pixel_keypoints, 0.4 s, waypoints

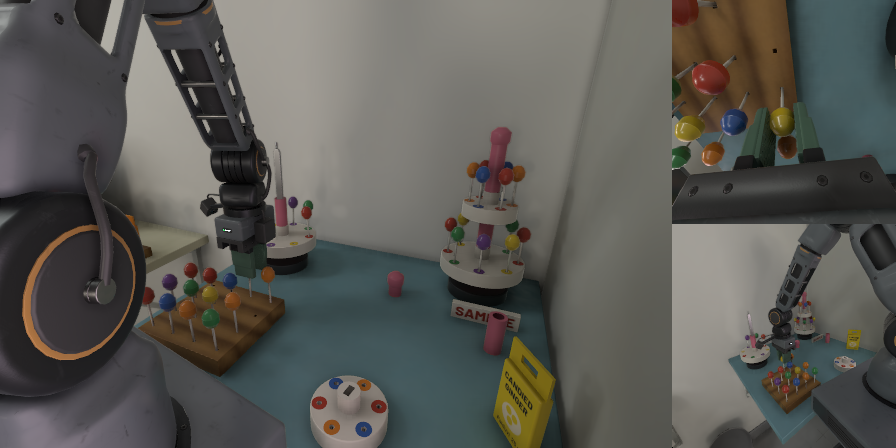R -152 75 617, 1 93 36, 40 -33 85, 22. Base. Camera 385, -1 -93 -36

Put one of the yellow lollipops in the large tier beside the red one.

R407413486407520491420508483 B500500500
